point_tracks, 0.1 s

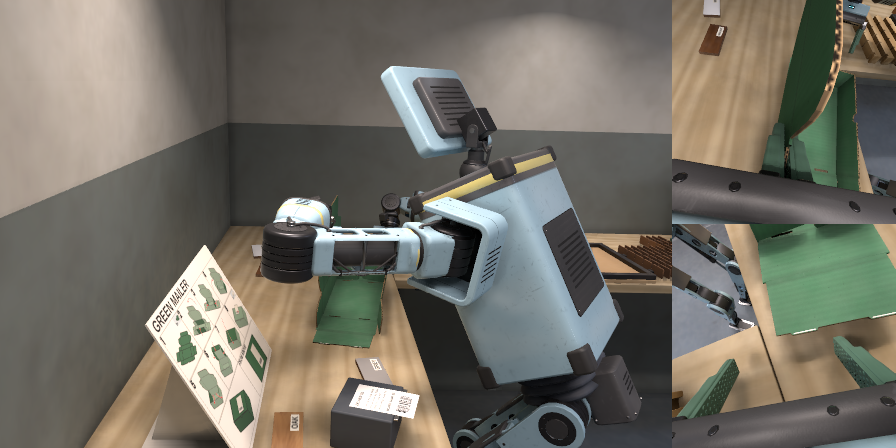R 173 129 1862, -11 93 -35, -99 -6 14, 110. L -31 78 1459, 9 46 88, 99 8 -15, 3. Base. Camera 631, 3 -97 -25
0: (388.5, 227.8, 1.904)
1: (405.0, 262.2, 1.853)
2: (366.8, 259.4, 1.872)
10: (318.0, 232.2, 1.353)
11: (327.6, 252.5, 1.458)
12: (319.2, 251.7, 1.461)
base: (0.000, 0.000, 0.000)

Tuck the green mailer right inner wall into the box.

0: (387.6, 233.2, 1.890)
1: (404.2, 268.0, 1.840)
2: (365.7, 265.1, 1.858)
10: (316.5, 238.5, 1.346)
11: (326.5, 257.1, 1.452)
12: (319.0, 256.5, 1.455)
